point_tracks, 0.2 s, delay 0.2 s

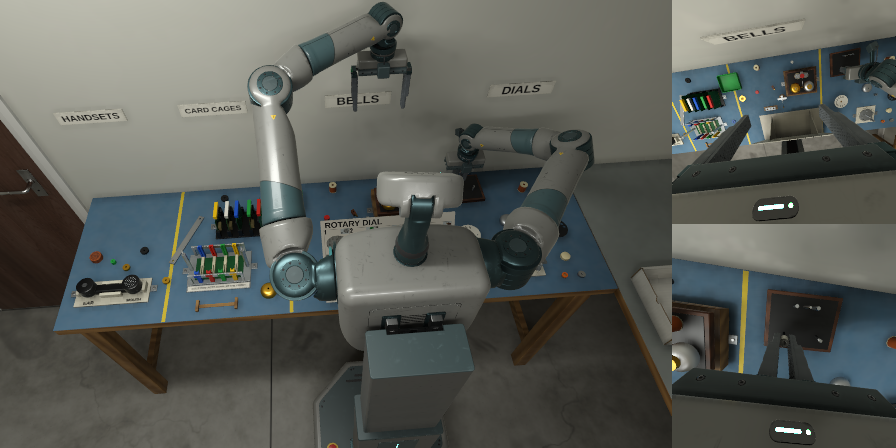R 452 -152 1739, 1 51 86, 100 -7 2, 15. L 125 -349 1349, 2 58 81, 100 -7 3, 128. Base. Camera 1421, -2 -58 -81
0: (462.4, 162.7, 1.636)
1: (450.7, 183.0, 1.739)
2: (459.8, 182.4, 1.740)
10: (380.4, 68.2, 1.251)
11: (403.1, 101.7, 1.351)
12: (352.6, 105.0, 1.347)
base: (0.000, 0.000, 0.000)

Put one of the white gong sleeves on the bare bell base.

0: (462.0, 163.8, 1.641)
1: (452.3, 183.8, 1.743)
2: (457.5, 183.5, 1.744)
10: (380.3, 68.3, 1.252)
11: (403.0, 101.7, 1.351)
12: (352.6, 105.0, 1.347)
